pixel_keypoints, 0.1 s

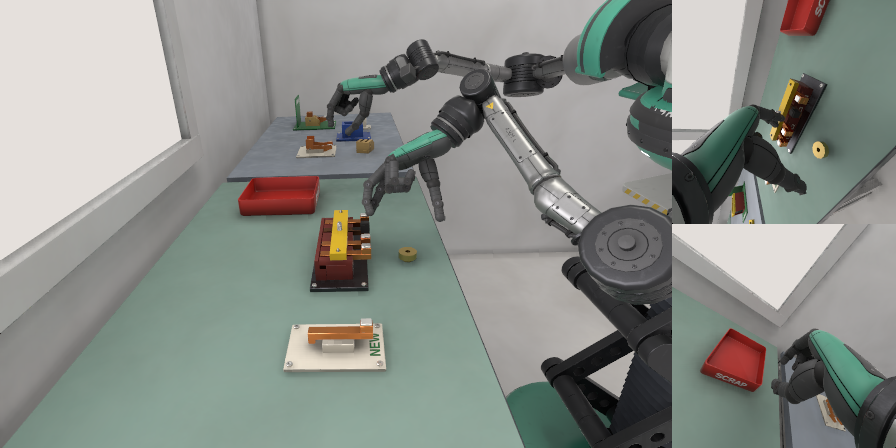R 10 -223 954, -38 81 45, -91 -41 -3, 15, tips 15 25 124, 15 68 125, 6 44 74, -10 40 66, -21 39 60. L 114 -21 705, -11 99 -4, 96 9 -27, 96, tips 15 12 123, 24 -106 124, 6 -103 125, -10 -40 66, -22 -39 60. Base. Camera 378, -5 -90 -43

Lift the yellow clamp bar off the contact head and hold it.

R525276500510356500497348500t500500500i500500500r500500500l500500500 Lt500500500i500500500m500498500r500500500l500500500 B500500500
